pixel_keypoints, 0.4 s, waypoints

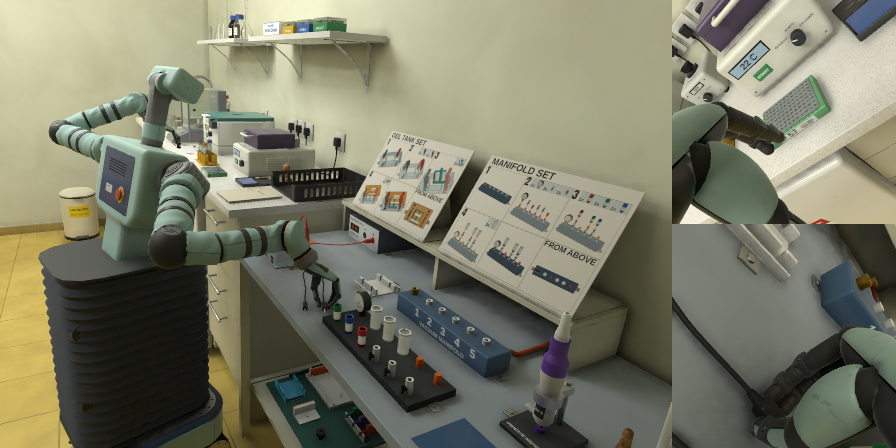R -28 204 1228, -4 99 15, 100 3 8, 11, tips 13 26 104, 17 49 106, 3 49 105. L -687 -314 1934, -5 95 32, -73 18 -65, 81, tips 13 10 103, 18 -89 104, 3 -90 105. Base. Camera 596, 5 -95 -32

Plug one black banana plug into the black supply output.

R490550500484617500492617500t501513496i500491497m500496498 L330339500 B500500500
